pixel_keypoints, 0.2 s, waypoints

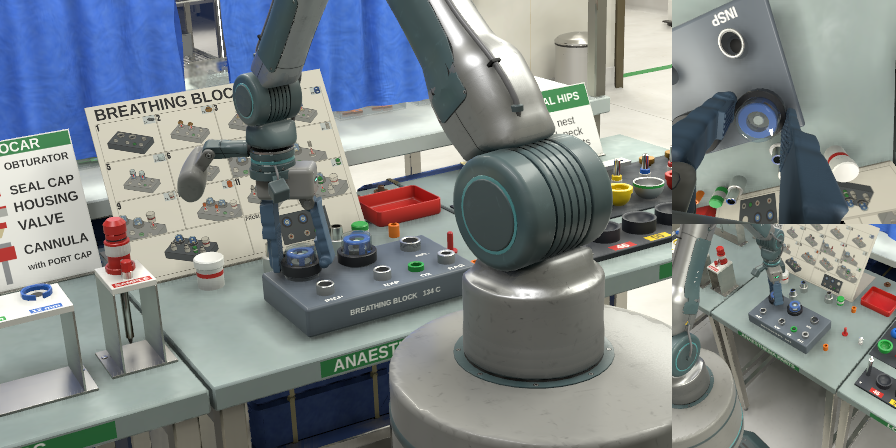R -79 55 1645, 7 94 32, -99 1 16, 57. Base. Camera 673, -6 -94 -34

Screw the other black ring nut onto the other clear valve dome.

R444437508469558499432546518 B500500500
